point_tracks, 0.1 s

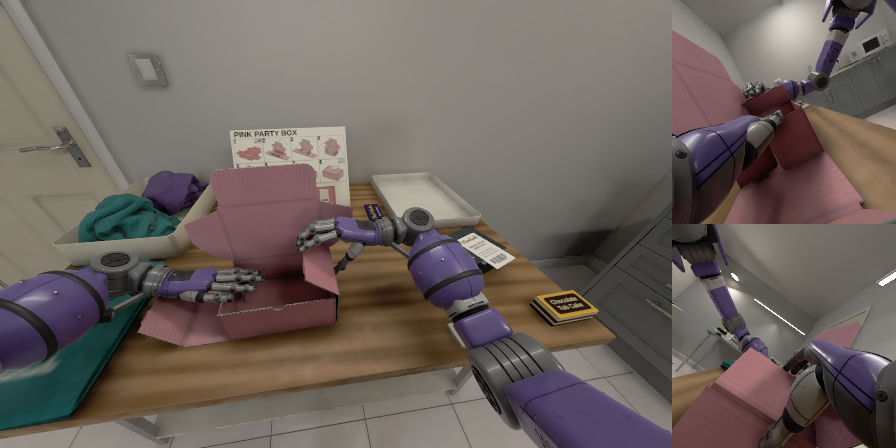R -35 74 487, -75 60 28, -64 -56 -53, 94, tips 15 -10 123, 21 97 125, 4 102 125, -13 102 122. L -244 194 503, 51 74 45, -85 52 11, 27, tips 51 -105 74, 27 -140 101, 5 -153 102, -17 -144 99. Base. Camera 463, 0 -81 -59
0: (362.5, 224.2, 0.454)
1: (335.6, 268.7, 0.517)
2: (300.2, 243.6, 0.457)
3: (0.015, -0.010, 0.123)
4: (0.021, 0.097, 0.125)
5: (0.004, 0.102, 0.125)
6: (-0.013, 0.102, 0.122)
10: (183.0, 275.4, 0.449)
11: (218.1, 314.2, 0.505)
12: (234.7, 304.3, 0.500)
13: (0.051, -0.105, 0.074)
14: (0.027, -0.140, 0.101)
15: (0.005, -0.153, 0.102)
16: (-0.017, -0.144, 0.099)
base: (0.000, 0.000, 0.000)

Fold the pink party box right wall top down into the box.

0: (361.5, 224.9, 0.458)
1: (332.8, 267.5, 0.516)
2: (303.0, 246.8, 0.466)
3: (0.015, -0.005, 0.124)
4: (0.021, 0.089, 0.125)
5: (0.004, 0.089, 0.125)
6: (-0.013, 0.090, 0.122)
10: (186.7, 279.9, 0.457)
11: (218.7, 319.3, 0.511)
12: (236.1, 309.4, 0.507)
13: (0.049, -0.104, 0.076)
14: (0.027, -0.143, 0.097)
15: (0.004, -0.153, 0.102)
16: (-0.020, -0.138, 0.105)
